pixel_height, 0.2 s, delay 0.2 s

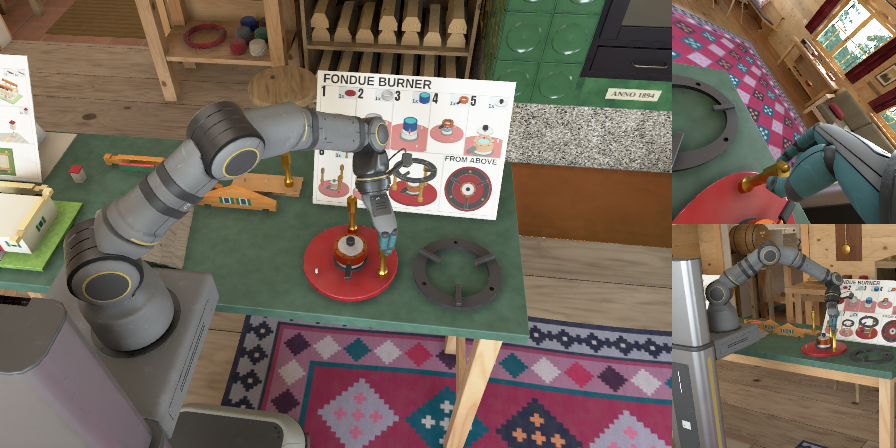R 71 826 693, 0 100 0, 19 0 -98, 8, tips 12 24 104, 13 53 105, 5 37 57. Base. Camera 936, -2 74 67, 100 3 0

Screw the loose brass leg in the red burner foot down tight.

R383244110500583500492t502505499i500494498m500500498 B500500500
